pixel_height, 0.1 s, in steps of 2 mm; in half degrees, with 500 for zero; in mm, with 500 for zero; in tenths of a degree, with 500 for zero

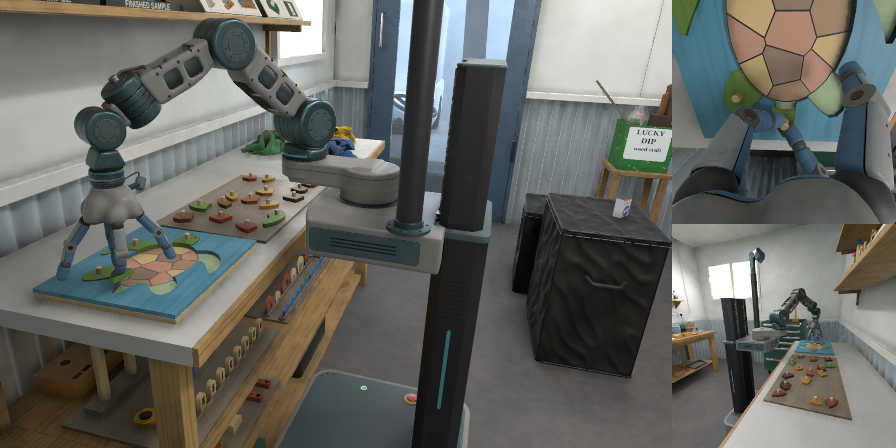R -408 436 877, 0 100 0, 53 0 -85, 6, tips 0 -12 156, 98 0 156, 0 13 156, -98 0 155. Base. Camera 1309, 1 36 93, 100 -3 0

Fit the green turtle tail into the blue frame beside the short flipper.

R119267431500500500494t500510494i500500500m500483491r500500500
